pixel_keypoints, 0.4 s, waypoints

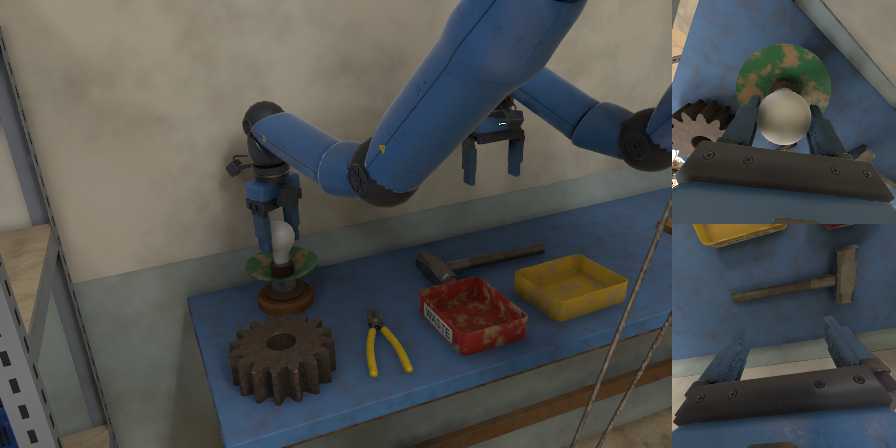R 314 -101 1174, 7 91 40, -93 20 -30, 94. L -107 28 1102, 7 91 40, 67 -34 66, 58. Base. Camera 595, -7 -91 -40

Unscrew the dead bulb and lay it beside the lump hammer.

R656336500 L437435503449512508437536496 B500500500
